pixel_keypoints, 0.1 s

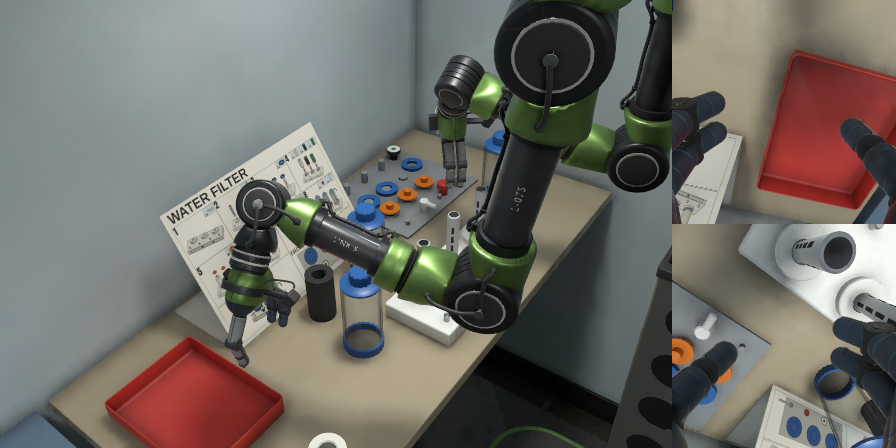R 242 -110 1429, 8 85 53, 4 52 -85, 65, tips 0 -42 145, 12 41 146, -12 40 146. L -123 184 1106, 8 77 63, -49 58 -65, 79, tips 0 49 146, 12 -48 147, -12 -48 147. Base. Camera 1774, -6 -80 -60

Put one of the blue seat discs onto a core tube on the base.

R580352545577412546582442545t500499500i500501500m500501500 L412588500405701499442635501t500500500i500500500m500500500 B500500500
